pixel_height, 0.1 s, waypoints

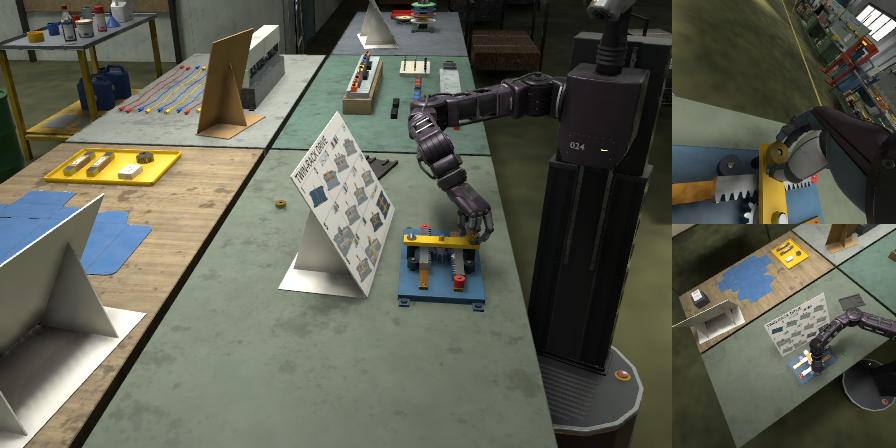R 285 652 1192, 0 100 0, 76 0 -65, 30, tips 13 17 105, 20 61 106, 5 60 105, -8 33 56, -18 32 50. Base. Camera 739, -1 46 89, 100 2 0

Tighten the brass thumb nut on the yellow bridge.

R472233087500496500493t500504500i500495500m500496500r499500498l500500500 B500500499
